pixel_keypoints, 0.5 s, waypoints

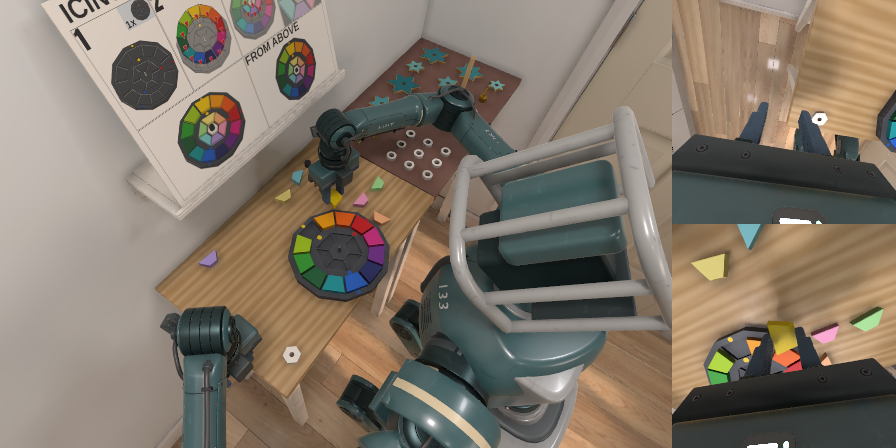R -7 -71 948, -3 54 84, 75 -55 38, 32. L -174 251 693, -2 54 84, 62 -66 43, 43. Base. Camera 819, 2 -54 -84

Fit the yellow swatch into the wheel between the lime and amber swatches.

R478438461470483479488492451 L385685500
